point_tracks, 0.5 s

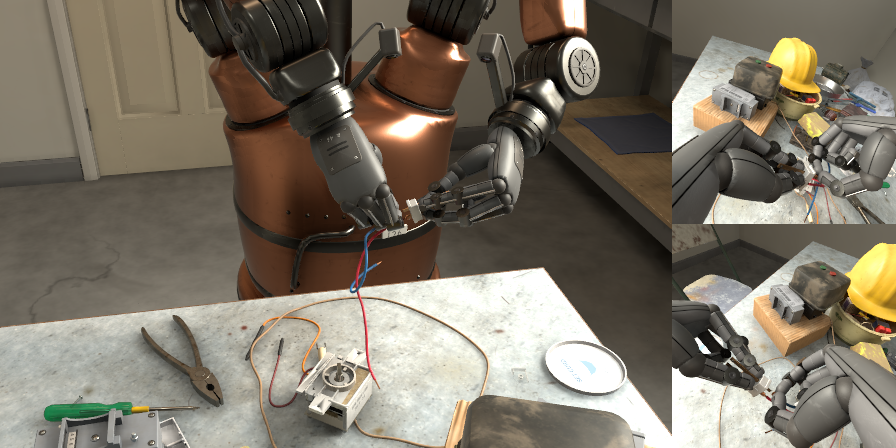R 59 -6 693, 45 57 68, 15 71 -69, 0, tips 14 33 90, 16 44 92, 5 38 52, -8 36 47. L 94 -18 691, -89 44 9, -26 -66 70, 0, tips 13 -33 104, 20 -42 106, 6 -42 105, -8 -36 48. Camera 519, 0 -86 -51
0: (341.0, 137.9, 0.611)
1: (392.6, 210.0, 0.700)
2: (396.7, 224.1, 0.686)
3: (0.014, 0.033, 0.090)
4: (0.016, 0.044, 0.092)
5: (0.005, 0.038, 0.052)
6: (-0.008, 0.036, 0.047)
10: (540.8, 150.2, 0.680)
11: (426.3, 198.2, 0.698)
12: (433.3, 211.2, 0.684)
13: (0.013, -0.033, 0.104)
14: (0.020, -0.042, 0.106)
15: (0.006, -0.042, 0.105)
16: (-0.008, -0.036, 0.048)

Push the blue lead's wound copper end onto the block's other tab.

3: (0.015, 0.039, 0.087)
4: (0.017, 0.039, 0.089)
10: (539.3, 151.4, 0.680)
11: (424.8, 199.2, 0.698)
12: (431.8, 212.2, 0.684)
13: (0.014, -0.040, 0.103)
14: (0.020, -0.041, 0.105)
15: (0.005, -0.039, 0.103)
